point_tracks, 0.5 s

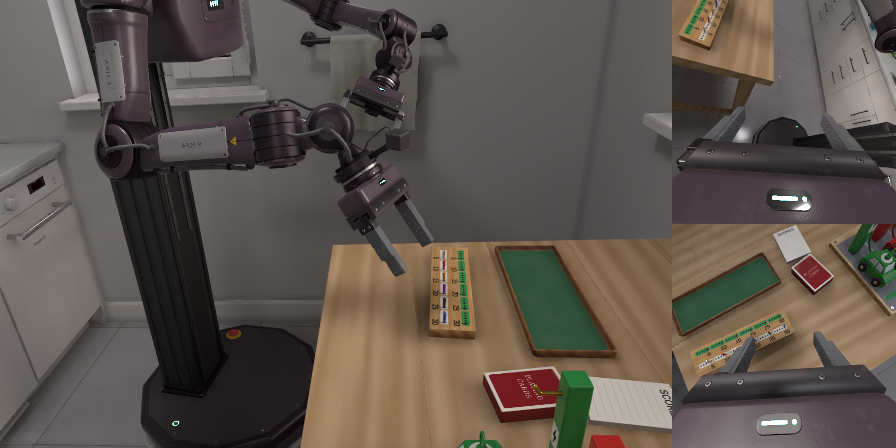R 108 39 742, 56 83 6, -52 40 -76, 84. L 57 -195 1120, -37 87 -32, -92 -39 0, 110. Camera 489, -6 -90 -44
0: (364.3, 180.6, 0.734)
1: (424.3, 235.0, 0.781)
2: (394.9, 267.1, 0.703)
10: (379.9, 89.3, 1.159)
11: (333.6, 121.4, 1.120)
12: (388.8, 144.6, 1.120)

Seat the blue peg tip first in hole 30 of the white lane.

0: (362.1, 178.4, 0.735)
1: (425.3, 229.4, 0.792)
2: (388.4, 269.3, 0.694)
10: (380.1, 89.4, 1.158)
11: (333.9, 121.5, 1.120)
12: (389.1, 144.7, 1.120)
